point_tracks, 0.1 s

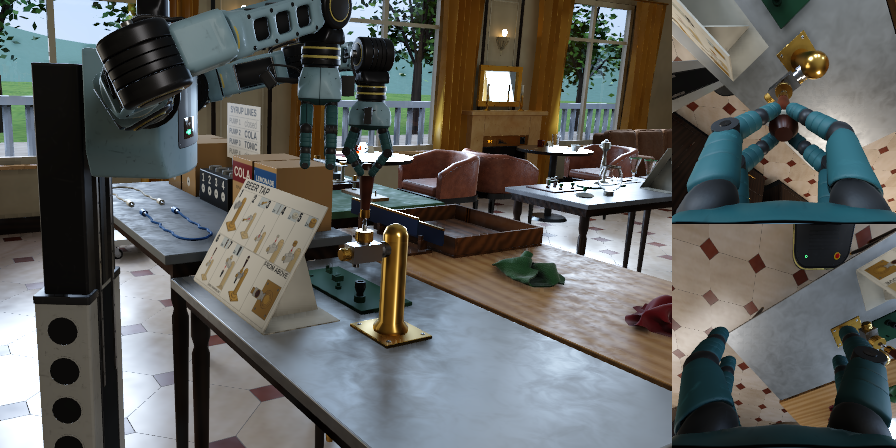R -29 -108 1048, -4 98 22, -3 -22 98, 112, tips 19 -66 131, 19 66 131, -19 66 131, -19 -66 131. L 63 -110 1339, -4 98 21, 99 6 -13, 4, tips 19 10 130, 19 -11 130, -19 -12 130, -19 12 130. Base. Camera 544, 4 -98 -22
0: (319.2, 75.1, 1.021)
1: (316.8, 159.2, 0.984)
2: (316.4, 149.1, 1.112)
3: (0.019, -0.066, 0.131)
4: (0.019, 0.066, 0.131)
5: (-0.019, 0.066, 0.131)
6: (-0.019, -0.066, 0.131)
10: (369.3, 106.9, 1.315)
11: (372.5, 168.3, 1.338)
12: (360.4, 167.7, 1.341)
13: (0.019, 0.010, 0.130)
14: (0.019, -0.011, 0.130)
15: (-0.019, -0.012, 0.130)
16: (-0.019, 0.012, 0.130)
base: (0.000, 0.000, 0.000)

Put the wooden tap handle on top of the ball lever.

0: (319.0, 75.1, 1.021)
1: (316.7, 159.2, 0.983)
2: (316.4, 149.2, 1.112)
10: (369.1, 108.5, 1.315)
11: (371.2, 169.5, 1.343)
12: (361.7, 169.5, 1.337)
13: (0.018, 0.006, 0.129)
14: (0.021, -0.004, 0.128)
15: (-0.017, -0.003, 0.127)
16: (-0.017, 0.002, 0.127)
